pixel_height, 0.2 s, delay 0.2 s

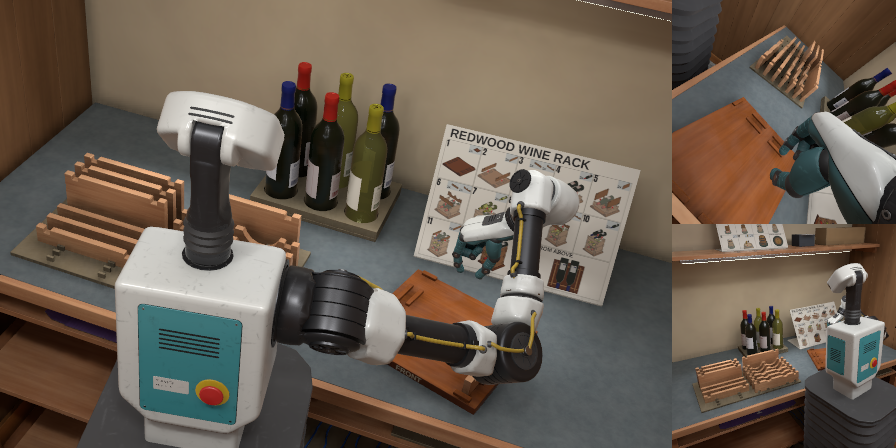R 368 1091 1312, -4 100 0, -94 -4 33, 11, tips 15 29 124, 15 65 126, 7 43 74, -10 40 66, -21 39 60. Base. Camera 1262, 6 61 79, 100 -10 0

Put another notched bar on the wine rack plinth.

R469269171t500500500i500499500m500500500r500500500l500500500 B501500618
